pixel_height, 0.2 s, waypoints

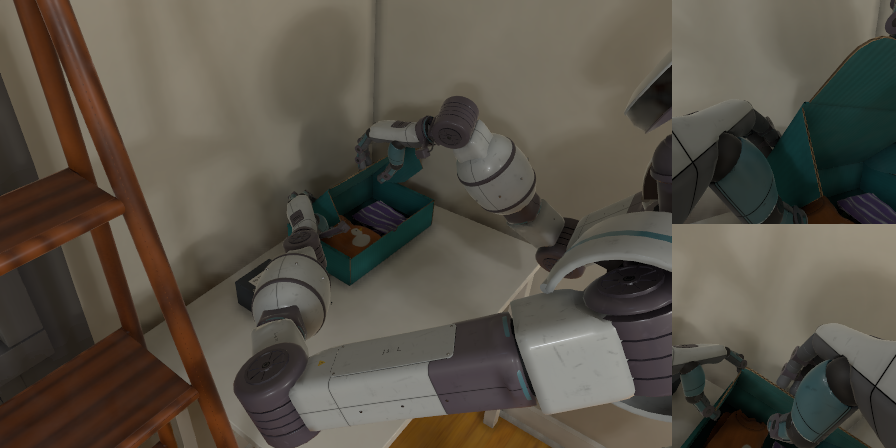R 80 681 1170, -28 93 22, -73 -35 59, 35, tips 22 31 153, 30 86 155, 6 86 155. L -53 837 1198, 34 62 71, 57 47 -68, 78, tips 22 -10 153, 30 -107 155, 6 -110 154. Base. Camera 999, -1 58 81, 100 1 0

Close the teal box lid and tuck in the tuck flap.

R375171311503500503499t500499500i500498500m500500500 L319215163500500500485t500476498i500513499m500511499 B500500500
